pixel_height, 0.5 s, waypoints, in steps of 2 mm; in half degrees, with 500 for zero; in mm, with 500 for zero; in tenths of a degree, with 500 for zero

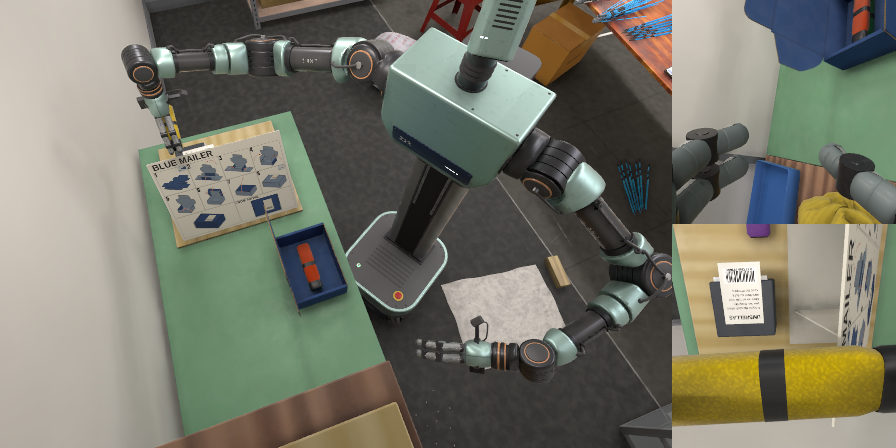R -478 933 752, -4 100 -2, 35 0 -94, 126, tips 0 -91 135, 12 89 136, -12 89 136. L 230 950 129, -89 41 18, 45 86 26, 46, tips 0 32 145, 12 -31 146, -12 -31 147. Base. Camera 2038, 2 90 43, 100 -2 0

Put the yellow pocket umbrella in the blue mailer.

R169127554500501500500t500523511i500482509m500480509 L425346544500500500499t500499500i500500500m500500500 B504588490
